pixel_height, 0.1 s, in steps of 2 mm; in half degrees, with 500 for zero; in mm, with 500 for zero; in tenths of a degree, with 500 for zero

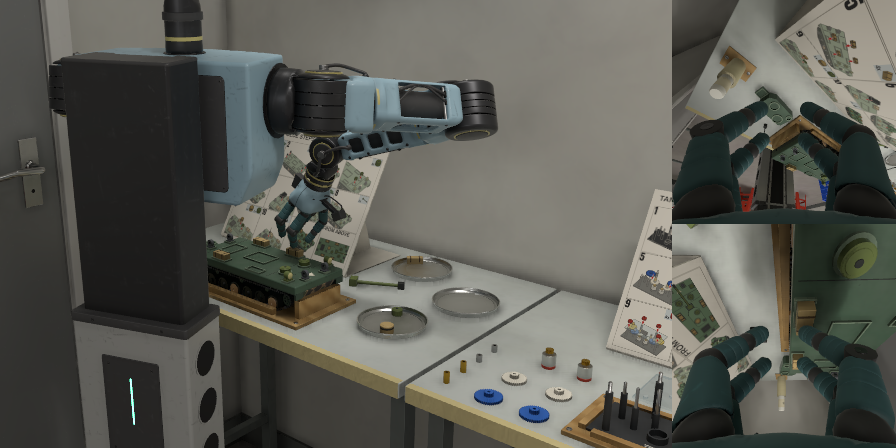R -83 554 1672, -33 90 29, -67 -1 -74, 27, tips 18 -22 131, 19 22 130, -19 21 131, -19 -21 131. L -270 467 1962, 1 97 -24, 100 0 2, 30, tips 19 23 131, 19 -23 131, -19 -23 131, -19 23 131. Base. Camera 1449, 0 30 95, 100 0 0

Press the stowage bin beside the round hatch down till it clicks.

R295239441500500500501t500500500i500500501m500500500r500500500 L222161491500500500499t500499500i500500500m500500500r500500500 B500500500
